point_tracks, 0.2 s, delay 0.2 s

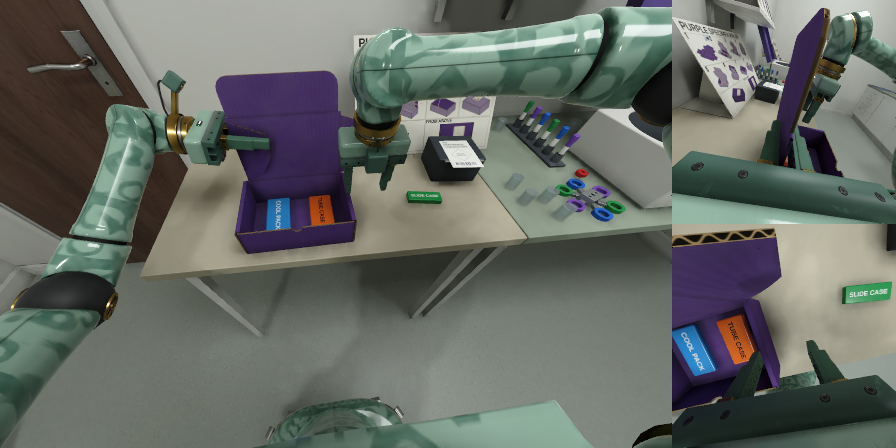R 61 -81 458, 0 52 85, 100 -7 5, 61. L -142 -163 438, 98 0 21, 13 78 -61, 11. Base. Head -7 52. Camera 421, 0 -61 -79
0: (373.4, 132.9, 0.356)
1: (345.0, 184.9, 0.456)
2: (384.4, 182.3, 0.460)
10: (194.4, 134.5, 0.413)
11: (261.8, 144.2, 0.428)
12: (263.0, 135.4, 0.447)
base: (0.000, 0.000, 0.000)
head: (-0.120, 0.908)

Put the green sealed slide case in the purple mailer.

0: (423.3, 130.1, 0.386)
1: (386.7, 178.7, 0.488)
2: (424.1, 178.0, 0.488)
10: (194.2, 134.4, 0.413)
11: (261.8, 143.8, 0.428)
12: (262.8, 135.5, 0.446)
